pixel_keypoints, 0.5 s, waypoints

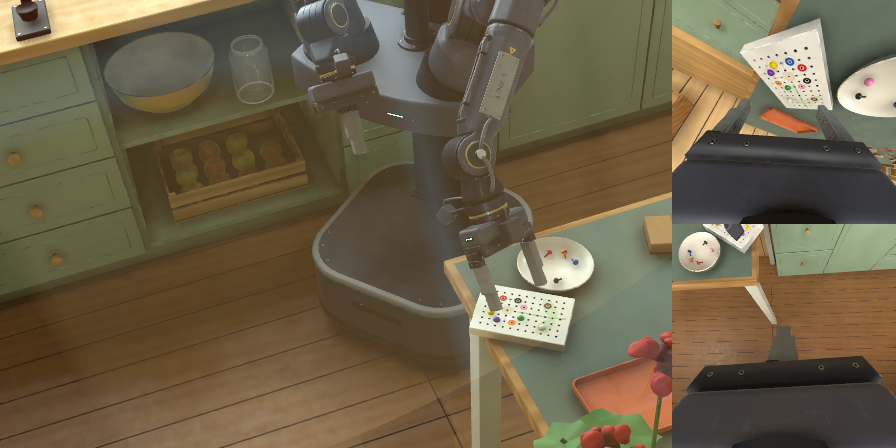R 39 -135 1754, 28 95 13, -94 30 -18, 0. L 284 104 1584, 35 93 8, 76 -33 56, 96. Camera 2032, -10 -72 -68

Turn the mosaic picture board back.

R502283500 L673489474687566511651618492
